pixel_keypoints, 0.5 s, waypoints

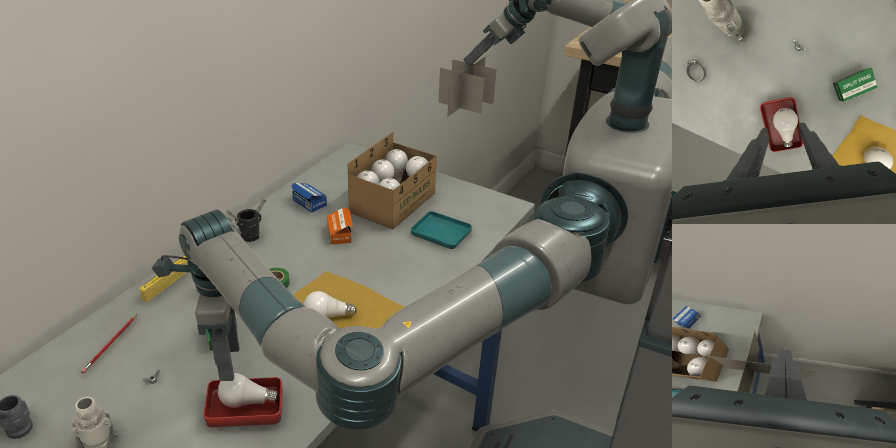R 351 -430 1843, -48 43 77, 60 -47 64, 0. L -184 232 1215, 4 82 57, 2 -57 82, 57. Base. Camera 993, -3 -82 -57

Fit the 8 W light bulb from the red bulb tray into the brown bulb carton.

R663210500 L385666538398712539389769533 B500500500
